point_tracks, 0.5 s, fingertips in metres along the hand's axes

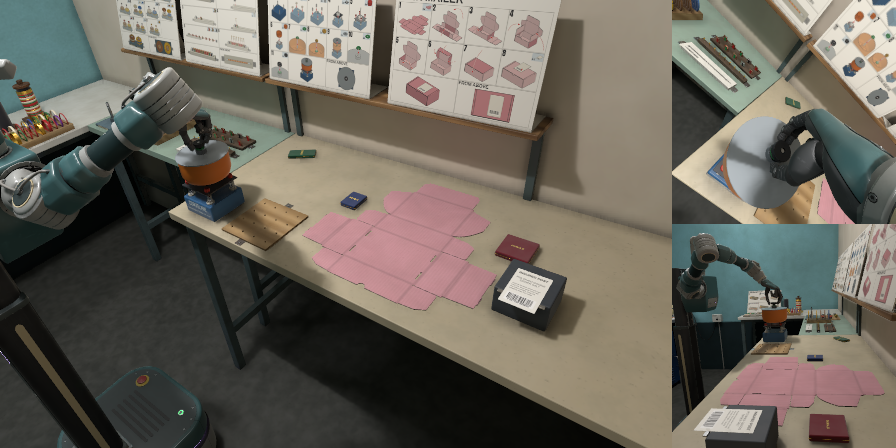R -400 -237 1387, 10 80 60, 48 -56 67, 35, tips 15 21 125, 23 72 125, 6 72 126, -10 40 61, -22 40 55. Base. Camera 834, -9 -80 -60
0: (185.0, 101.9, 1.315)
1: (190.1, 145.5, 1.368)
2: (203.1, 136.9, 1.406)
3 thumb: (0.015, 0.021, 0.125)
4 index: (0.023, 0.072, 0.125)
5 middle: (0.006, 0.072, 0.126)
6 ring: (-0.010, 0.040, 0.061)
7 little: (-0.022, 0.040, 0.055)
base: (0.000, 0.000, 0.000)

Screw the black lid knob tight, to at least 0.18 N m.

0: (185.1, 101.7, 1.316)
1: (197.8, 144.8, 1.367)
2: (195.6, 137.0, 1.409)
3 thumb: (0.015, 0.022, 0.125)
4 index: (0.024, 0.072, 0.125)
6 ring: (-0.010, 0.039, 0.065)
7 little: (-0.022, 0.040, 0.058)
